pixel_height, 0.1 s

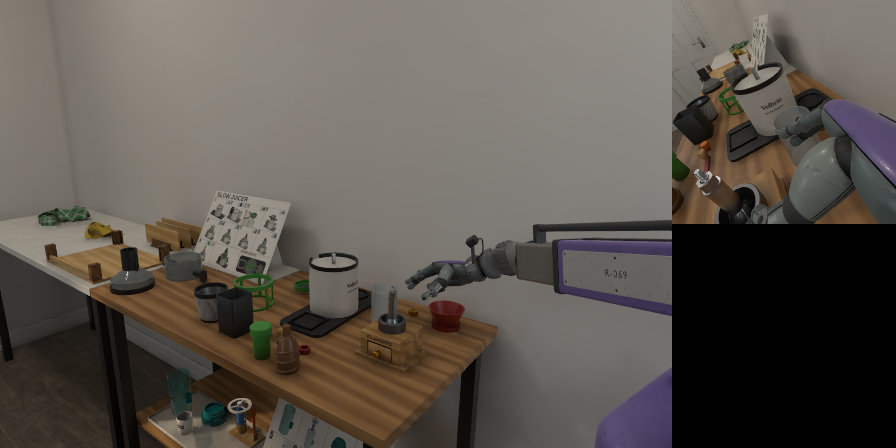R 204 443 1085, -81 54 -23, -25 4 97, 76, tips 15 2 122, 24 93 122, 6 94 123, -8 31 77, -18 31 68. Base. Camera 596, 0 25 97, 100 1 0

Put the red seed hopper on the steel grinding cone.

R422288147501519496517t500489500i500510497m500511500r500500500l500501502 B500500500
